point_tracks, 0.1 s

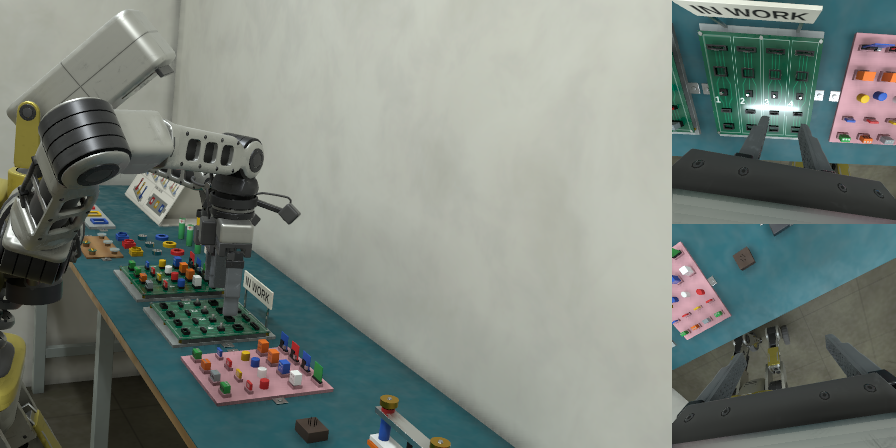R -166 103 1232, -12 96 24, 26 26 -93, 110. L -269 117 1781, -13 96 24, 32 27 -91, 41. Base. Camera 695, 12 -96 -24
0: (231.4, 214.5, 1.204)
1: (218.8, 277.8, 1.293)
2: (230.1, 307.3, 1.172)
10: (216.0, 223.6, 1.752)
11: (213.5, 281.6, 1.753)
12: (208.4, 272.4, 1.808)
base: (0.000, 0.000, 0.000)

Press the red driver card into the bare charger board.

0: (231.4, 214.5, 1.204)
1: (218.7, 277.7, 1.293)
2: (230.0, 307.3, 1.172)
10: (239.1, 233.1, 1.722)
11: (238.1, 292.2, 1.724)
12: (229.8, 282.5, 1.778)
